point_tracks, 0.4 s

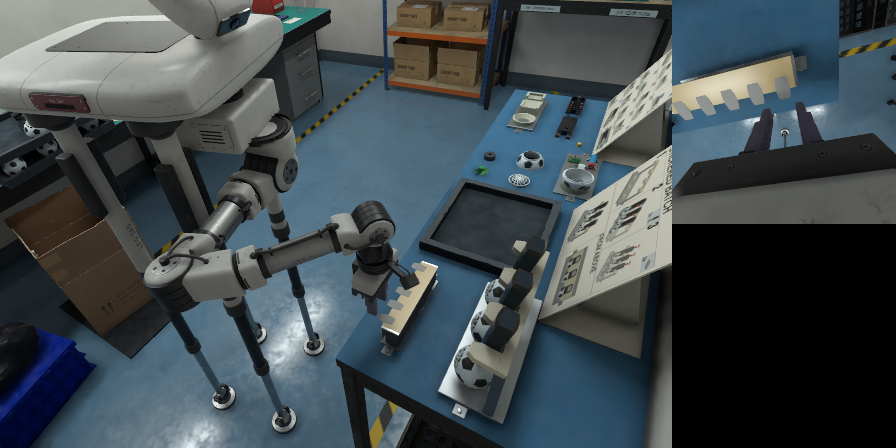R 87 166 875, 10 74 66, -53 60 -60, 33. Base. Camera 1631, -10 -74 -66
0: (374.0, 262.7, 0.795)
1: (382.0, 292.4, 0.890)
2: (370.2, 310.2, 0.859)
base: (0.000, 0.000, 0.000)

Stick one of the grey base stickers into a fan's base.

0: (377.1, 274.1, 0.807)
1: (384.6, 302.3, 0.902)
2: (373.1, 320.2, 0.871)
